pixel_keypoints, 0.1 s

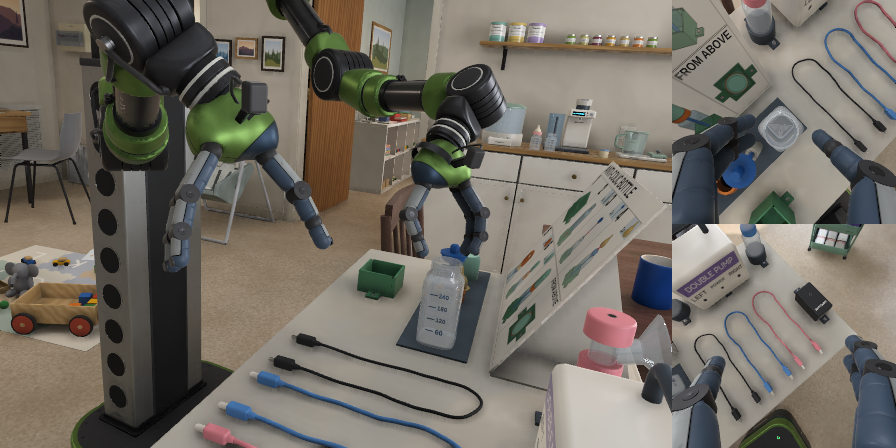R -78 18 461, 21 97 -15, -83 9 -55, 126, tips 0 -75 146, 12 74 147, -12 74 147. L 159 31 702, 5 100 -8, -94 3 -33, 61, tips 0 40 145, 12 -38 146, -12 -38 146. Camera 369, 7 -96 -28

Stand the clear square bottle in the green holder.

R396350500i500500500m500500500 L602430509581553507632549508t500500500i500499500m500499500
